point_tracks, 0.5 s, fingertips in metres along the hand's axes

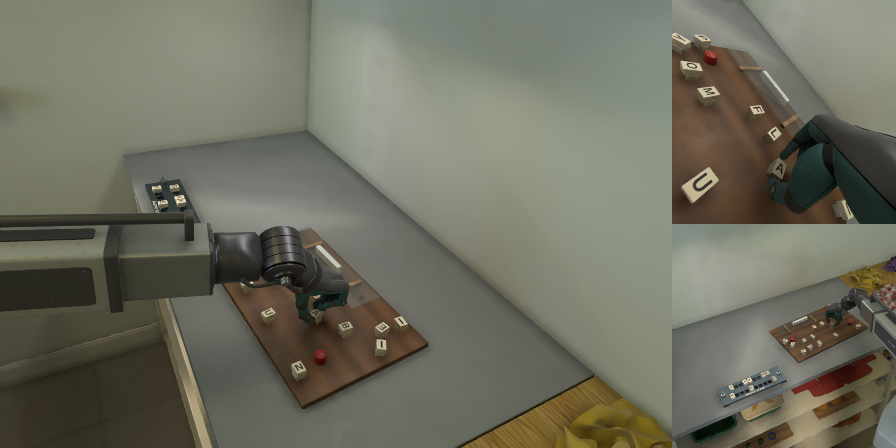R -38 165 879, -6 84 54, 61 -40 69, 14, tips 15 25 122, 15 70 123, 6 36 87, -9 31 78, -18 32 70. Base. Camera 654, 6 -84 -54
0: (317.9, 259.6, 0.815)
1: (309.5, 314.9, 0.868)
2: (320.7, 305.6, 0.891)
3 thumb: (0.015, 0.025, 0.122)
4 index: (0.015, 0.070, 0.123)
5 middle: (0.006, 0.036, 0.087)
6 ring: (-0.009, 0.031, 0.078)
7 little: (-0.018, 0.032, 0.070)
base: (0.000, 0.000, 0.000)

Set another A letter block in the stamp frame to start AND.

0: (317.9, 259.6, 0.815)
1: (310.5, 314.0, 0.870)
2: (319.7, 306.4, 0.889)
3 thumb: (0.015, 0.031, 0.122)
4 index: (0.015, 0.069, 0.123)
6 ring: (-0.008, 0.031, 0.077)
7 little: (-0.018, 0.032, 0.071)
